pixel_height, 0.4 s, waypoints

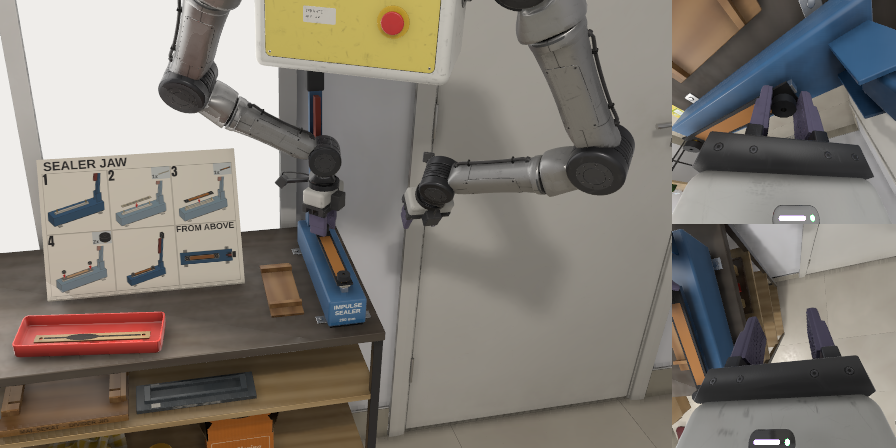R 206 825 1508, -13 82 56, 98 0 22, 52. L -5 872 1547, 0 100 0, 50 0 86, 29. Base. Camera 979, 1 49 87, 100 -3 0

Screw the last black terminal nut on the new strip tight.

R418217154 L322225105500488500513 B500500500
